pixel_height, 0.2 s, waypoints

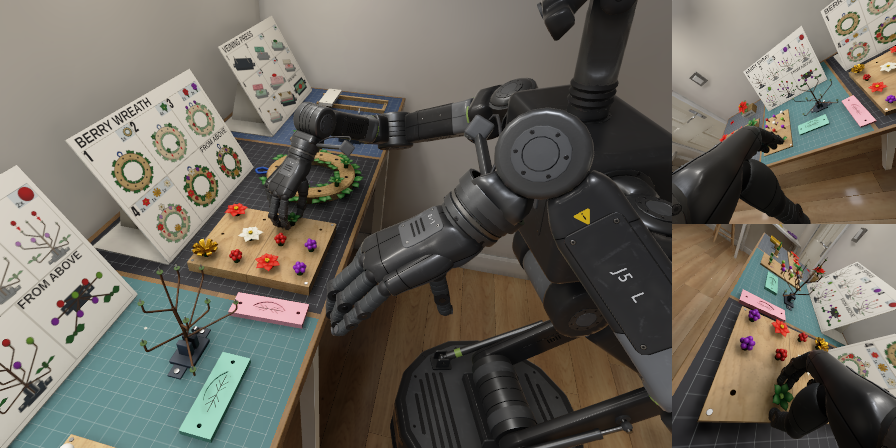R -89 591 797, 0 100 0, -60 0 -80, 34, tips 15 22 124, 23 71 125, 6 71 125, -10 40 66, -21 39 60. L 67 362 328, 0 100 0, 100 0 4, 96, tips 15 12 123, 21 -106 124, 4 -106 125, -13 -107 122, -28 -104 102. Base. Camera 633, 1 61 80, 100 -2 0

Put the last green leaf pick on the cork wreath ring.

R291217041500500500484t499508500i500491500m500491500r500500500l500500500 L391305272500500500500 B499500500
